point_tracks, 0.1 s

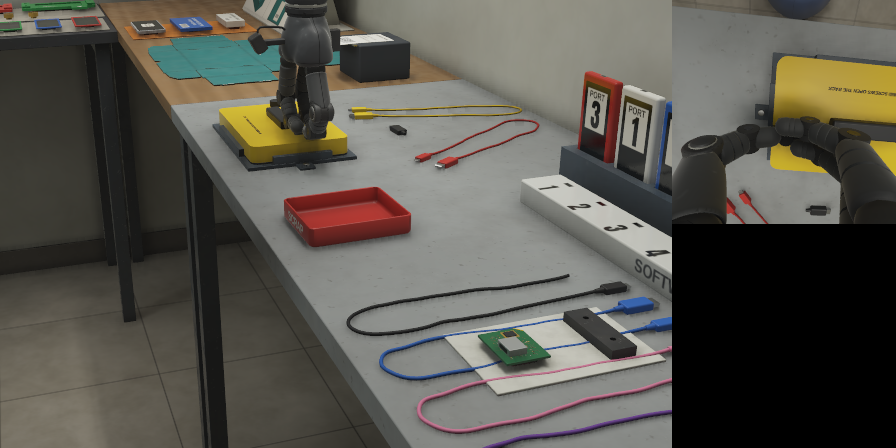R -42 -132 1364, 0 93 37, -35 -35 87, 2, tips 0 -15 158, 15 0 155, -15 19 161. Base. Camera 1278, -1 -93 -37
0: (305.6, 52.9, 1.320)
1: (308.7, 135.9, 1.355)
2: (303.9, 131.9, 1.374)
3: (0.000, -0.015, 0.158)
4: (0.015, 0.000, 0.155)
5: (-0.015, 0.019, 0.161)
base: (0.000, 0.000, 0.000)

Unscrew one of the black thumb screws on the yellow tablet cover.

0: (306.4, 53.7, 1.319)
1: (312.0, 136.1, 1.356)
2: (302.6, 133.4, 1.369)
3: (0.000, -0.002, 0.150)
4: (0.015, -0.001, 0.154)
5: (-0.015, 0.004, 0.154)
